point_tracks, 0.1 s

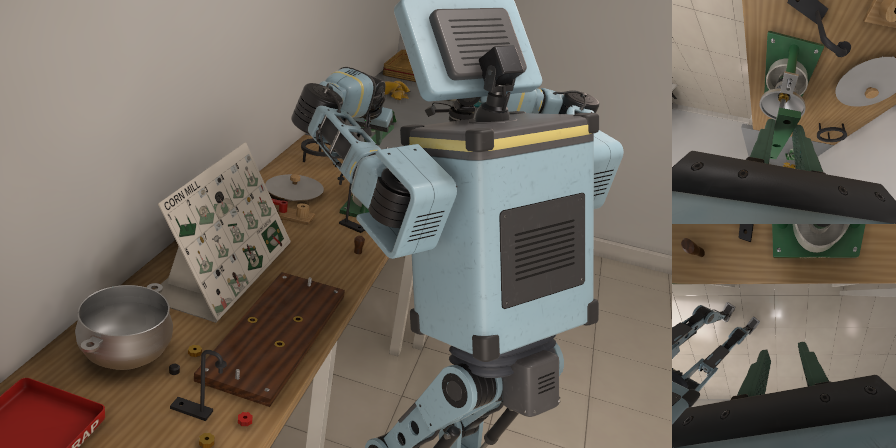R 324 -173 2080, -10 88 46, 12 -45 88, 39. L 105 -243 2128, 10 53 84, -93 -25 27, 26. Base. Camera 1020, 10 -88 -47
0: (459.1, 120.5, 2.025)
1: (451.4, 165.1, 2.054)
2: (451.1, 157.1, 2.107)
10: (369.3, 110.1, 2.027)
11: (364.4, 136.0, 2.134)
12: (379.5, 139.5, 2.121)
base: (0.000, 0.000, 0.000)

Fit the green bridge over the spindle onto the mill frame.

0: (458.9, 120.5, 2.023)
1: (451.3, 165.2, 2.052)
2: (451.0, 157.1, 2.105)
10: (369.1, 109.9, 2.023)
11: (368.6, 136.6, 2.128)
12: (375.2, 138.2, 2.122)
base: (0.005, -0.010, 0.000)
